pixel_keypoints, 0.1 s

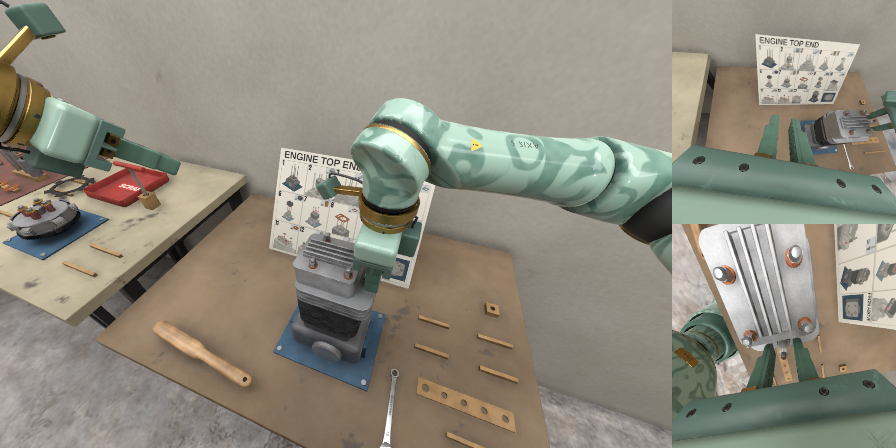R 60 80 390, 0 74 68, 34 -63 69, 26. L -235 -84 342, 40 14 90, 82 37 -43, 15. Base. Head 0 41. Camera 568, 0 -75 -66

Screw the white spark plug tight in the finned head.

R553485510538590508545557508 L197338499 B500500500
